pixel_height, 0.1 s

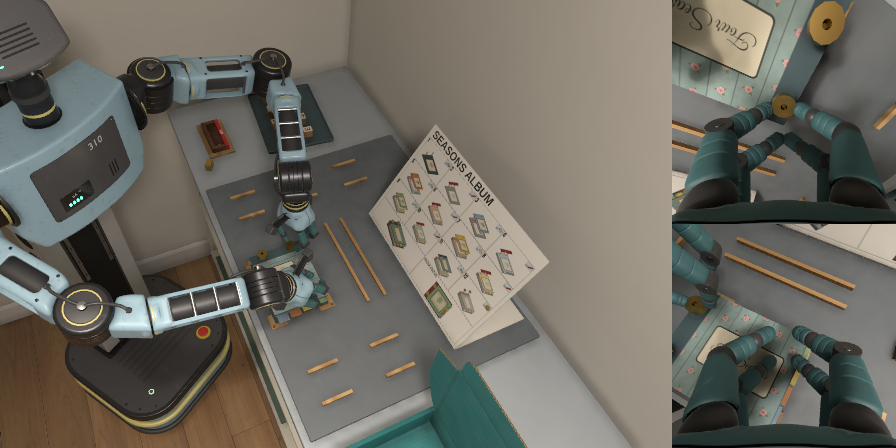R -14 1058 639, 40 77 50, 79 -1 -61, 17, tips 19 -16 131, 19 17 131, -19 16 131, -19 -16 131. L -53 1070 780, 0 100 0, -76 0 65, 17, tips 18 17 131, 19 -17 131, -19 -7 128, -19 7 128. Base. Camera 1132, 3 79 61, 100 -4 0

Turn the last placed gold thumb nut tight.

R310286067500500500501t500500500i500500500m500502502r500498502 L295238061500500500485t500491497i500516494m500504498r500496498 B500500500
